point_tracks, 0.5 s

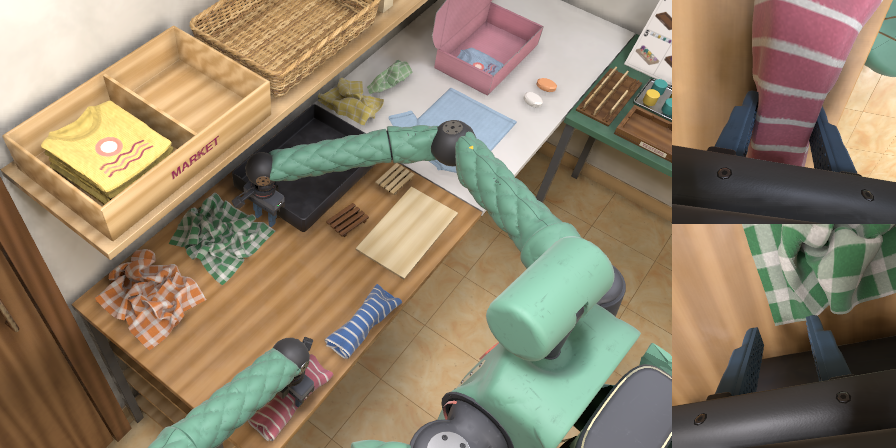R -203 -18 2015, -4 60 80, -80 -50 34, 40. L -111 425 1746, -4 60 80, 77 53 -36, 43. Base. Camera 2474, 4 -61 -80
0: (262.6, 189.7, 1.919)
1: (272.3, 221.8, 2.005)
2: (256.4, 211.4, 2.025)
10: (289.5, 373.3, 1.650)
11: (299.7, 402.1, 1.734)
12: (280.7, 386.4, 1.757)
base: (0.000, 0.000, 0.000)

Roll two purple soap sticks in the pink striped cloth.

0: (262.7, 189.7, 1.919)
1: (272.3, 221.8, 2.005)
2: (256.4, 211.4, 2.025)
10: (289.4, 373.6, 1.652)
11: (299.2, 401.9, 1.737)
12: (281.3, 387.2, 1.759)
base: (0.000, 0.000, 0.001)
